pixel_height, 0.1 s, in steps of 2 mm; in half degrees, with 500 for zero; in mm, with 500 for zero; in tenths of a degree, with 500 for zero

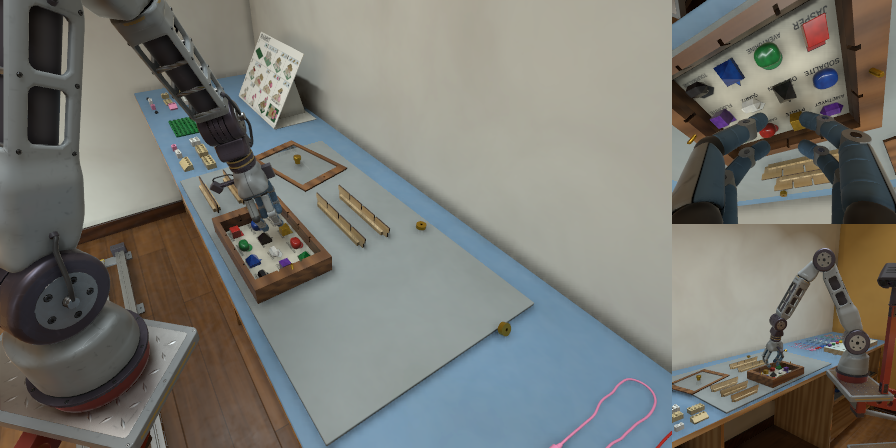R -158 549 697, 28 96 2, -17 3 98, 34, tips 18 -25 147, 18 25 147, -18 24 147, -18 -25 146. Base. Camera 1402, 0 63 77, 100 0 0

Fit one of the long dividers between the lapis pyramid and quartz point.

R287211428504536504501t500501500i500499500m500500500r500500500 B500500500
